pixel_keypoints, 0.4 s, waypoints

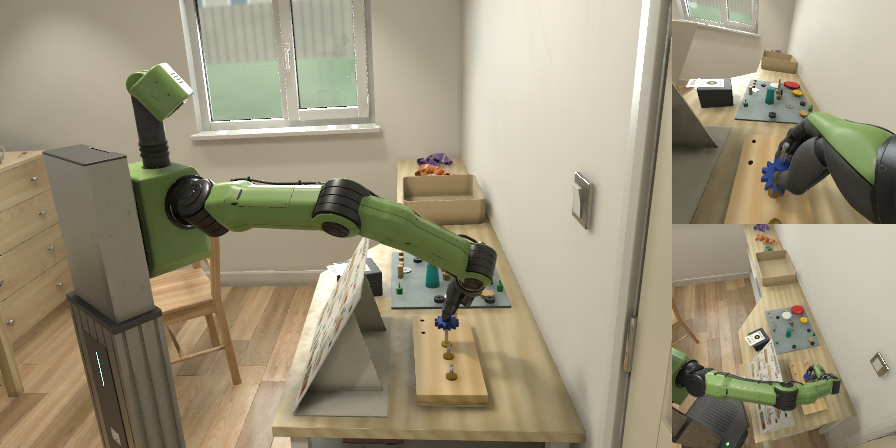R 252 196 1284, -28 82 50, 45 -35 82, 14, tips 16 32 124, 24 62 125, 6 61 125, -10 43 56. Base. Camera 737, -6 -94 -32

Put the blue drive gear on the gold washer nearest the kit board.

R631574501608638507611632498t501513496i499494498m500492497r500500500 B500500500
